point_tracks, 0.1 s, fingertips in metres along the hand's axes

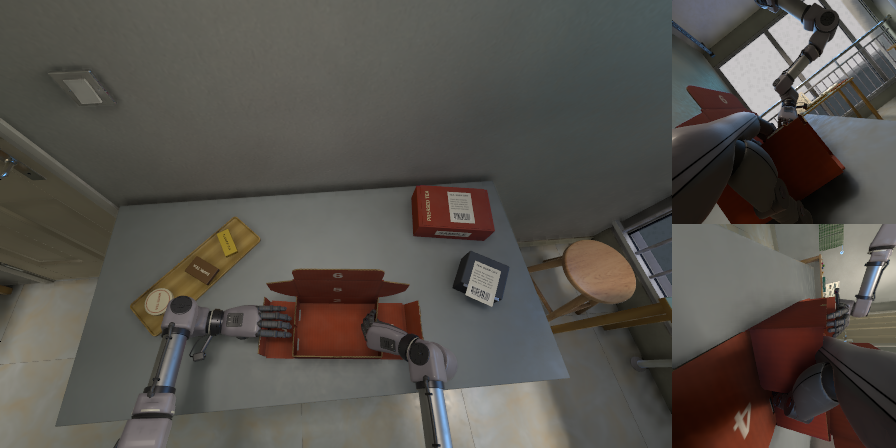R 111 285 847, -8 -27 96, -99 12 -5, 0, tips 15 41 123, 21 53 126, 5 51 125, -11 49 121, -28 47 109. L -173 296 802, 59 36 72, -81 27 53, 91, tips 15 5 125, 25 -101 125, 5 -101 125, -16 -101 122, -39 -99 105. Base. Head 0 63. Camera 905, 0 -45 -89
0: (383.1, 350.2, 0.732)
1: (376.7, 321.2, 0.847)
2: (369.9, 322.1, 0.846)
3 thumb: (0.015, 0.041, 0.123)
4 index: (0.021, 0.053, 0.126)
5 middle: (0.005, 0.051, 0.125)
6 ring: (-0.011, 0.049, 0.121)
7 little: (-0.028, 0.047, 0.109)
10: (235.2, 326.2, 0.716)
11: (258.5, 332.4, 0.831)
12: (286.5, 329.5, 0.773)
13 thumb: (0.015, 0.005, 0.125)
14 index: (0.025, -0.101, 0.125)
15 middle: (0.005, -0.101, 0.125)
16 ring: (-0.016, -0.101, 0.122)
17 little: (-0.039, -0.099, 0.105)
base: (0.000, 0.000, 0.000)
head: (-0.001, 1.101)

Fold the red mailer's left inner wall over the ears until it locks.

0: (383.3, 353.5, 0.739)
1: (376.5, 323.6, 0.854)
2: (369.8, 324.6, 0.853)
3 thumb: (0.019, 0.068, 0.110)
4 index: (0.019, 0.033, 0.117)
5 middle: (0.005, 0.043, 0.121)
6 ring: (-0.011, 0.047, 0.120)
10: (239.8, 327.5, 0.719)
11: (263.0, 333.5, 0.835)
12: (291.1, 330.6, 0.773)
13 thumb: (0.015, 0.007, 0.124)
14 index: (0.026, -0.101, 0.125)
